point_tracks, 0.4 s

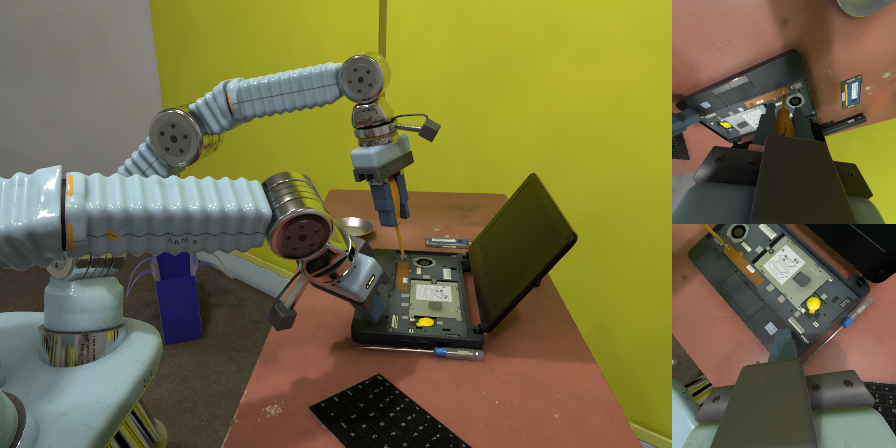R 50 115 722, 43 56 71, 74 24 -63, 0. L 95 -15 871, 23 92 31, 65 -38 66, 25. Camera 415, -1 -93 -37
0: (333.8, 263.3, 0.637)
1: (366.1, 305.4, 0.729)
2: (377.7, 310.4, 0.716)
10: (378.4, 142.6, 0.833)
11: (401.2, 208.9, 0.885)
12: (385.3, 219.2, 0.856)

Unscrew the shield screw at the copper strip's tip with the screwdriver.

0: (334.1, 265.0, 0.638)
1: (366.1, 306.8, 0.730)
2: (377.8, 311.9, 0.717)
10: (377.2, 137.1, 0.830)
11: (398.4, 207.7, 0.866)
12: (386.3, 210.1, 0.870)
